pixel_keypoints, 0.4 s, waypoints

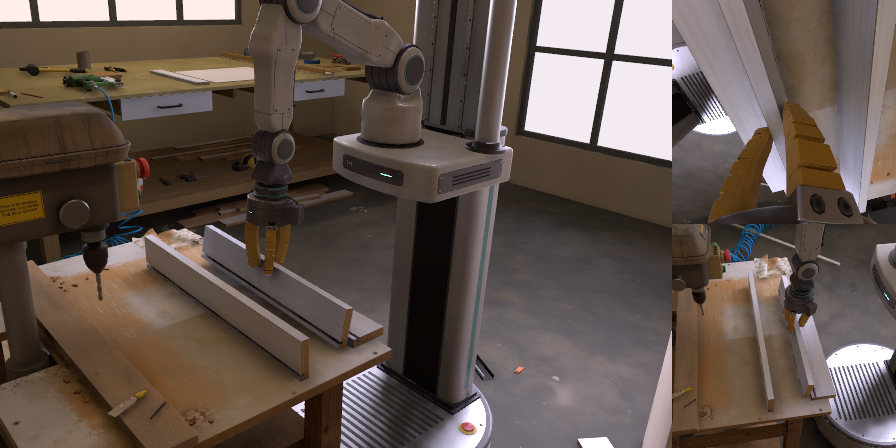R -138 86 1242, -8 95 30, -74 14 -65, 26. Camera 599, 3 -93 -36

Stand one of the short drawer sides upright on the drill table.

R402484472409568473394574478
